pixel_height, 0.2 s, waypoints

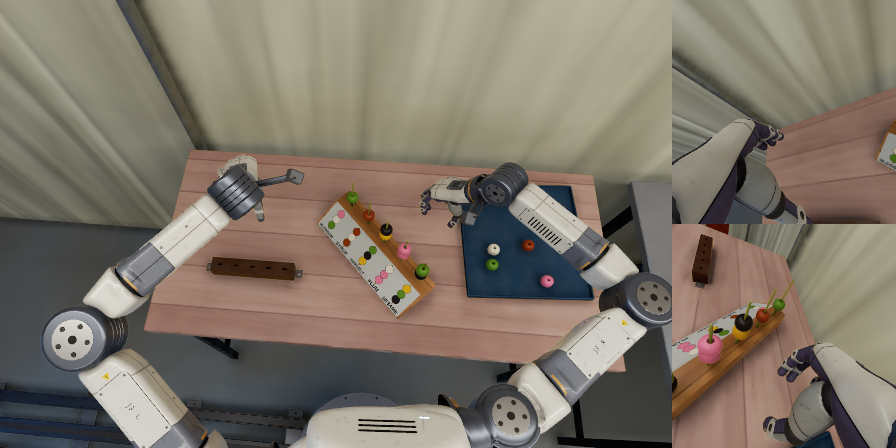R 236 1008 472, -2 99 -15, -77 8 63, 54, tips 15 12 124, 24 81 126, 6 82 126, -10 41 65, -21 39 58. L -188 845 455, 0 100 0, 25 0 -97, 96, tips 15 12 123, 21 -106 124, 4 -106 125, -13 -107 122, -28 -104 102. Base. Camera 1151, -2 91 41, 100 2 0

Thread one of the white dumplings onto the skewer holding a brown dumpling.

R456222117500504499501t500499500i500501500m500501500r500500501l500500500 L254191306 B500500500
